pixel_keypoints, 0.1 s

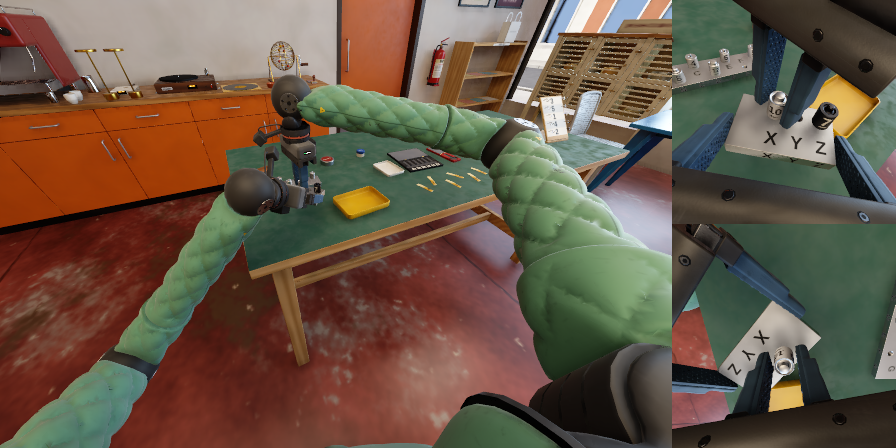R -95 -113 636, 0 76 65, -53 -55 64, 25. L -94 -80 623, 30 -11 95, 93 23 -27, 100. Camera 1305, 0 -76 -65

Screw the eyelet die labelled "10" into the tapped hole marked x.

R460372500468443500461432500 L440453497483460500446448496
